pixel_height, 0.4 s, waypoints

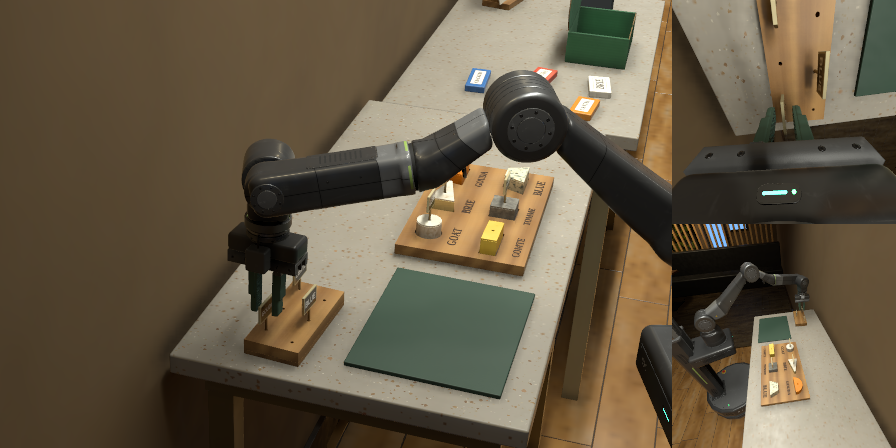R -80 921 1441, -1 100 -3, 93 0 -37, 24. Base. Camera 991, 1 48 88, 100 -3 0

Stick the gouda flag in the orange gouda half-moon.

R266304069499500500476 B500500500
